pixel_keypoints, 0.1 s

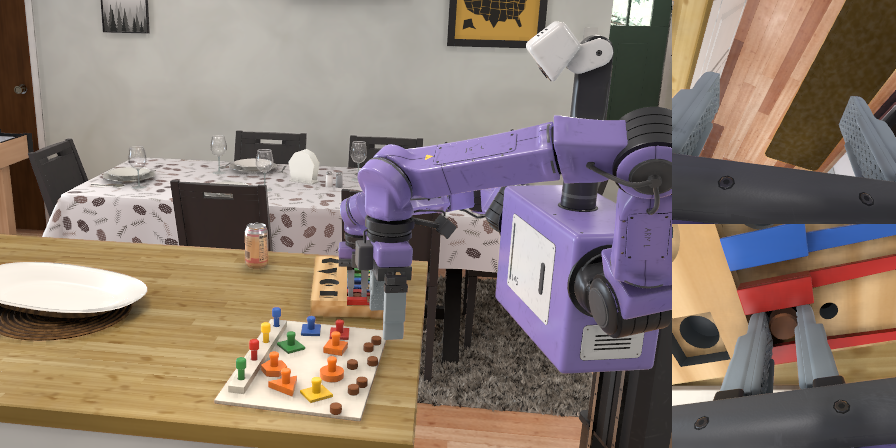R 53 167 1871, -1 96 29, 100 2 -1, 22. L 74 136 1118, -2 96 29, 13 29 -95, 94. Base. Camera 757, 2 -96 -29

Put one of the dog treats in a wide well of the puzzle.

R521536502513604502527604502 L552520500 B500500500
